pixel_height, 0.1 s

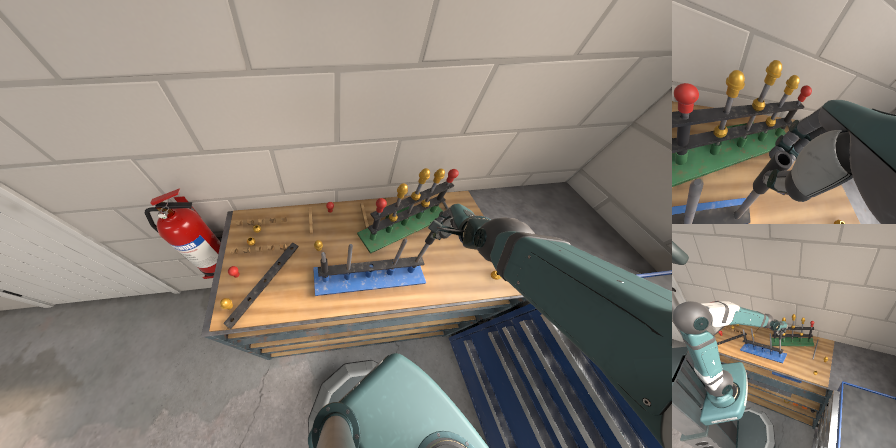R 264 487 326, -19 96 19, 48 -7 88, 12, tips 16 34 124, 24 61 125, 6 60 126. Base. Head 53 54. Camera 763, 0 81 58, 100 0 0

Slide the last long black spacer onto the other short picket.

R434233264500499499488t501515495i499493498m500492496 B500500500
